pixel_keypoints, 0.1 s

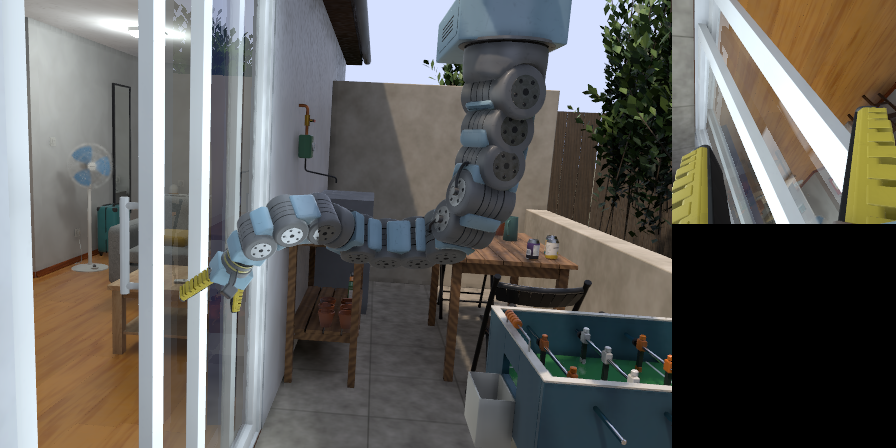R -283 173 1209, -56 68 48, -80 -29 -52, 92. Base. Camera 1327, 5 -99 -15

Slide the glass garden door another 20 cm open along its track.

done
